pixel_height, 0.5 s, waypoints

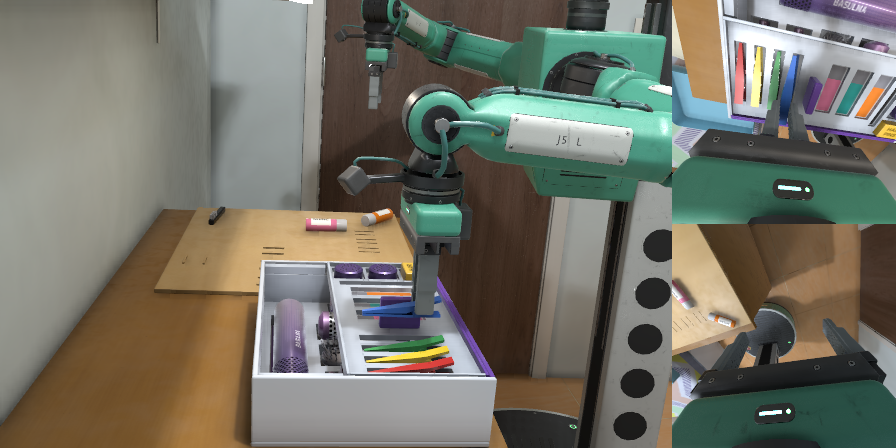R 101 206 1761, 0 100 0, 12 0 99, 110. L 114 319 803, 0 100 -1, -7 1 100, 13. Base. Camera 448, 1 28 96, 100 -5 0

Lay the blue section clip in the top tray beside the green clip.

R374100242500500500500 L421316109500500500497 B500500500
